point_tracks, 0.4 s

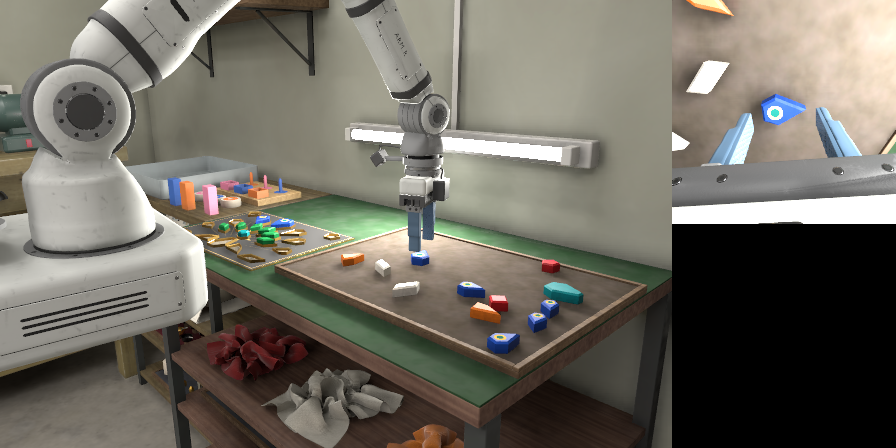R 156 27 1007, 3 96 27, 46 -26 85, 64. Base. Camera 355, -3 -96 -27
0: (421.7, 172.9, 0.974)
1: (412.9, 244.4, 0.971)
2: (428.0, 231.6, 1.043)
base: (0.000, 0.000, 0.000)

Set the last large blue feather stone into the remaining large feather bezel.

0: (421.4, 185.8, 0.980)
1: (412.7, 256.9, 0.977)
2: (427.7, 243.3, 1.049)
